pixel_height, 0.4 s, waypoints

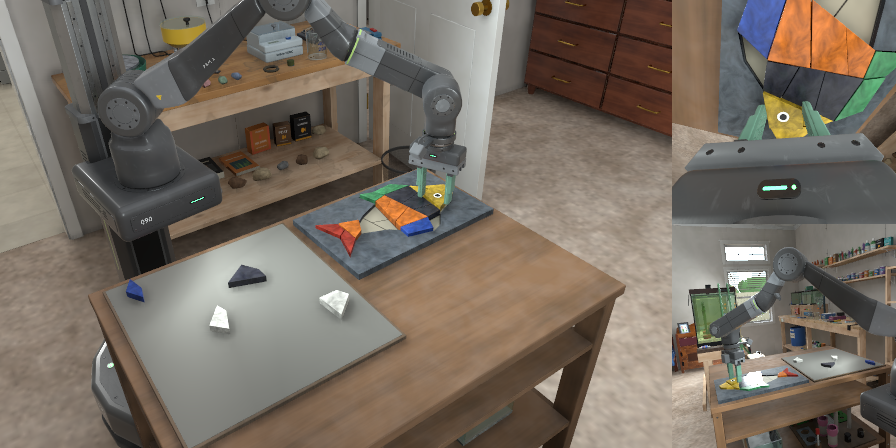R 195 681 1108, 0 100 1, -85 0 53, 51. Base. Camera 719, -2 56 83, 100 3 0

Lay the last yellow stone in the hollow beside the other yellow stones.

R434194036500501500490 B500500500
